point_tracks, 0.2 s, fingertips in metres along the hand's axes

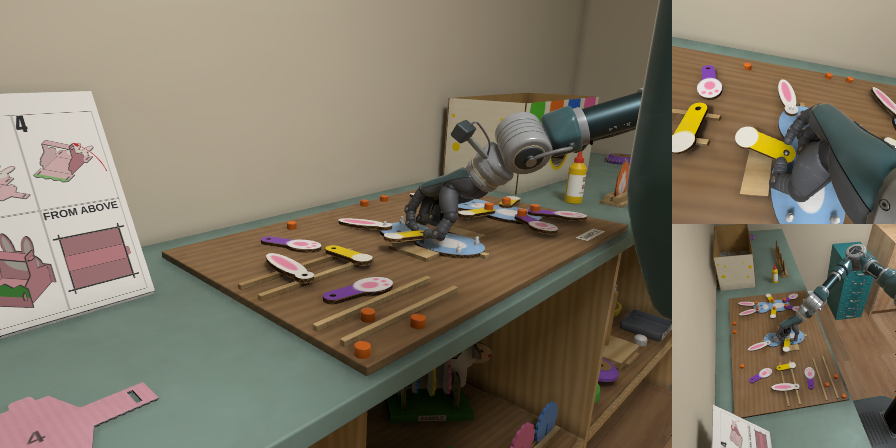R 140 22 887, -40 91 8, -48 -29 83, 11, tips 18 29 107, 18 64 108, 6 45 62, -10 42 56, -22 42 51. Base. Camera 312, 1 -95 -30
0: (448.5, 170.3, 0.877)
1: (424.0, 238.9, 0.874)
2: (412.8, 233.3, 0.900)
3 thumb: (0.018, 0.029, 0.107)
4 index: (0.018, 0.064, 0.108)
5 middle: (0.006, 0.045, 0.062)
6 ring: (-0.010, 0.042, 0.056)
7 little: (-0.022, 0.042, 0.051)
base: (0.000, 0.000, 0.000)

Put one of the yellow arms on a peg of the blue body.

0: (448.0, 173.9, 0.880)
1: (421.6, 241.3, 0.881)
2: (414.4, 237.6, 0.898)
3 thumb: (0.018, 0.033, 0.104)
4 index: (0.019, 0.056, 0.105)
5 middle: (0.006, 0.044, 0.063)
6 ring: (-0.010, 0.042, 0.057)
